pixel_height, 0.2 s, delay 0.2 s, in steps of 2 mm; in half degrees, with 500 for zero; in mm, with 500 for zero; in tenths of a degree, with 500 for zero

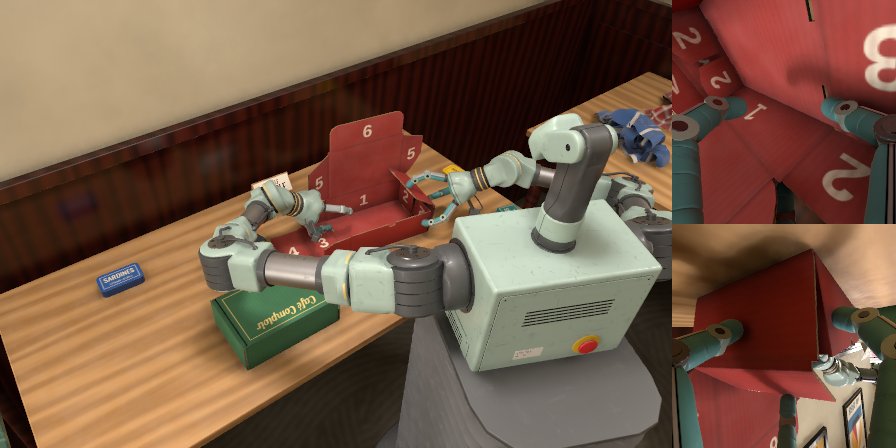R 226 936 1126, -86 50 6, -35 -51 -79, 97, tips 0 -49 146, 54 22 145, -52 35 144. L -2 965 1116, 65 59 49, -43 81 -40, 69, tips 0 45 147, 39 -23 147, -32 -18 148. Base. Camera 1796, 0 67 74, 100 0 0

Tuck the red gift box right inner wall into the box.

R417202428497500490490t500501500i493505501m506491503 L335215409500501499514t500525500i499500500m505501499 B500500500
